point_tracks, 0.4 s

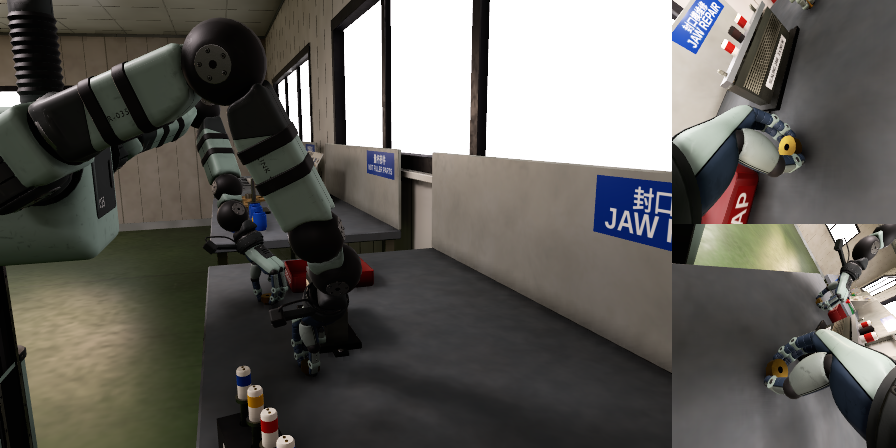R -42 217 782, 5 98 19, -39 -16 91, 21, tips 13 22 104, 20 55 105, 5 56 105, -8 36 47. L -149 164 1106, 2 98 19, -88 -7 47, 21, tips 13 -19 104, 20 -52 105, 4 -53 105, -9 -36 47. Base. Camera 1231, -3 -98 -18
0: (303.7, 289.0, 0.758)
1: (312.7, 368.2, 0.763)
2: (303.8, 357.3, 0.800)
3: (0.013, 0.022, 0.104)
4: (0.020, 0.055, 0.105)
5: (0.005, 0.056, 0.105)
6: (-0.008, 0.036, 0.047)
10: (264.8, 244.2, 1.084)
11: (259.9, 296.0, 1.116)
12: (275.2, 298.6, 1.097)
13: (0.013, -0.019, 0.104)
14: (0.020, -0.052, 0.105)
15: (0.004, -0.053, 0.105)
16: (-0.009, -0.036, 0.047)
base: (0.000, 0.000, 0.000)

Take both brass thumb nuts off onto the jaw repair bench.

0: (304.7, 286.6, 0.758)
1: (313.7, 366.3, 0.762)
2: (304.2, 354.8, 0.801)
3: (0.013, 0.020, 0.104)
4: (0.020, 0.056, 0.105)
5: (0.005, 0.057, 0.105)
10: (265.1, 242.4, 1.083)
11: (259.4, 294.1, 1.116)
12: (275.9, 296.8, 1.097)
13: (0.013, -0.018, 0.104)
14: (0.020, -0.054, 0.105)
15: (0.004, -0.055, 0.105)
